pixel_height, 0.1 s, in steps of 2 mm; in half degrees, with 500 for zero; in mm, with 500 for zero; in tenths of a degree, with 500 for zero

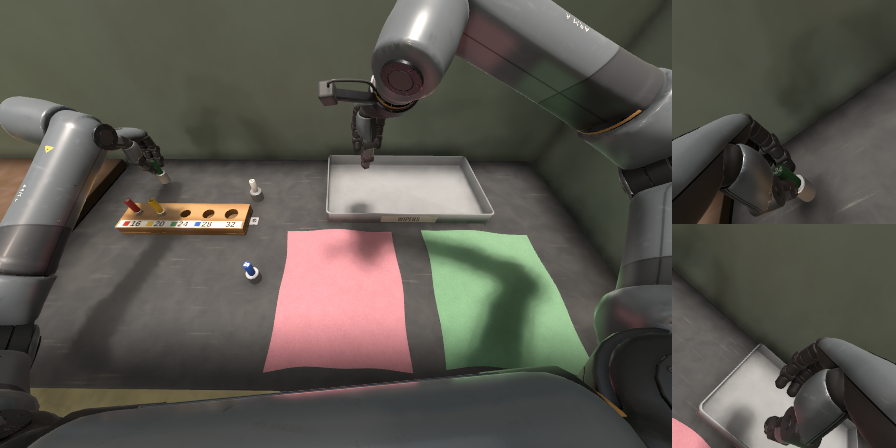R 53 271 378, 0 100 0, -8 0 100, 34, tips 17 21 124, 26 72 125, 6 72 125, -15 73 121. L -472 389 486, -1 100 9, 7 9 -99, 4, tips 17 -36 123, 25 -60 125, 6 -53 124, -13 -51 121. Base. Camera 1283, 0 80 61, 100 0 0

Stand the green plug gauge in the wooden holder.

R363151506500500500499t500500500i500500500m500500500r500500500 L158174449499500499496t502486495i499510497m500504498r500500500 B500500500
